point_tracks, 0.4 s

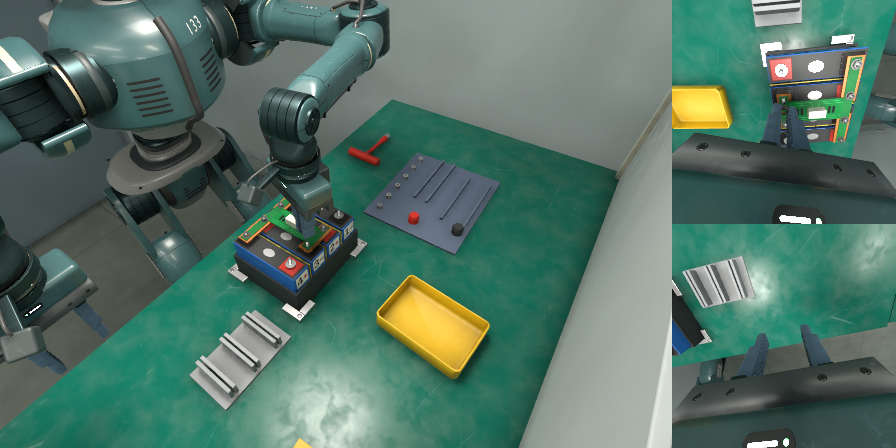R -317 148 471, 4 68 73, -59 61 -53, 46. L -51 5 637, 4 68 74, -58 -59 57, 9. Base. Camera 1425, -4 -68 -73
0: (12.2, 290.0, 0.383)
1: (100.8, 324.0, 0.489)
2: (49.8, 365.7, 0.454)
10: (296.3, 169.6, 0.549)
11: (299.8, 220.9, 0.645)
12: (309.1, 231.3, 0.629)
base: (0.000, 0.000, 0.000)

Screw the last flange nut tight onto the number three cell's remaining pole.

0: (12.2, 290.0, 0.383)
1: (100.7, 324.0, 0.489)
2: (49.7, 365.7, 0.454)
10: (297.8, 175.6, 0.558)
11: (302.3, 226.8, 0.652)
12: (308.7, 234.0, 0.641)
